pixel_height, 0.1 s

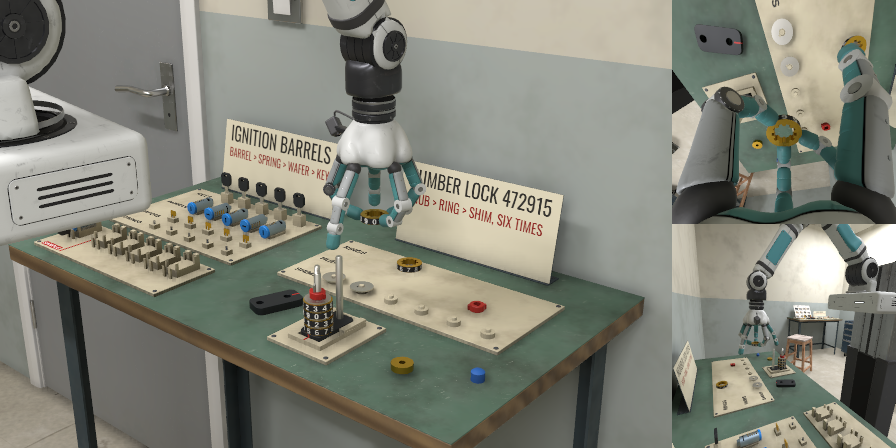R 48 462 1233, 1 100 0, 94 0 -35, 33, tips 0 -24 132, 90 -30 145, 15 20 132, -15 20 132, -89 -29 145. Base. Camera 593, -1 35 94, 100 1 0

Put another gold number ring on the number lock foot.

R367223131500482500485t500506496i500500500m496494497r504495497l500500500 B500500500
